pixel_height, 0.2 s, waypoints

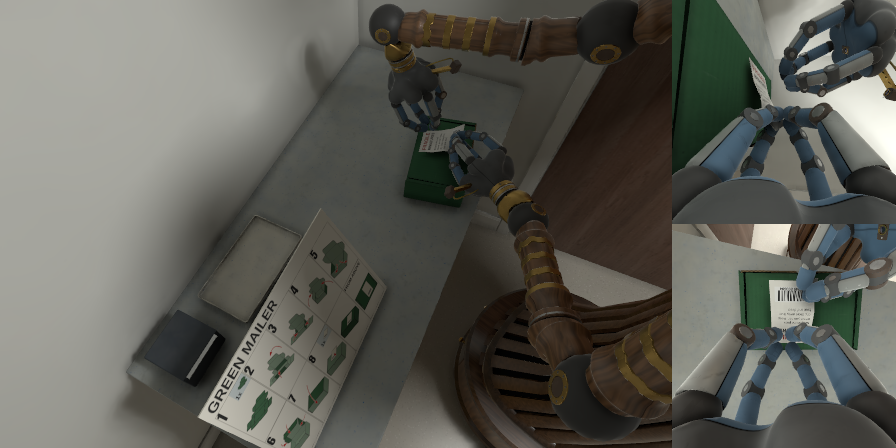R 183 835 785, 40 91 -15, -81 27 -51, 13, tips 0 -16 179, 17 0 179, 0 17 179, -16 0 179. L 253 843 723, -37 11 92, -64 -75 -16, 9, tips 0 11 178, 10 -2 180, 2 -17 180, -12 -1 179. Base. Camera 972, -6 86 50, 100 7 0

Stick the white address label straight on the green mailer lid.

R428127120501500491499t500501499i500499499m500500500r500499500 L458140130500500500491t500497499i496496498m498507496r505499498 B500500500
